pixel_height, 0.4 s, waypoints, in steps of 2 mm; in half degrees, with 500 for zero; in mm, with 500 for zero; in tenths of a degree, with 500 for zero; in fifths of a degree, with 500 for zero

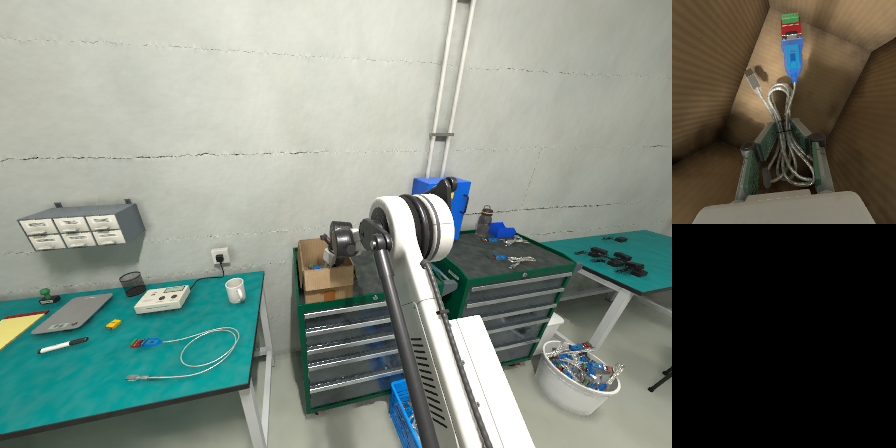R -34 592 828, -21 96 20, 71 1 71, 21. Base. Head -12 23. Camera 1529, 0 39 92, 100 0 0

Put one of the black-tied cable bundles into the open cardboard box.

R327274469499500500525 B500500500
